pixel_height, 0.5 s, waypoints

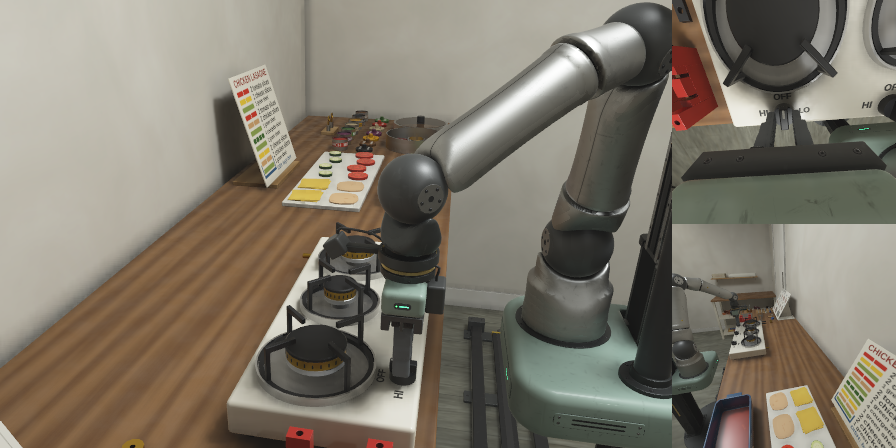R 87 429 606, 0 100 0, 20 0 98, 23. Base. Camera 518, 0 38 93, 100 -1 0

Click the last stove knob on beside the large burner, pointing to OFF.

R403344111500500500500 B500500500
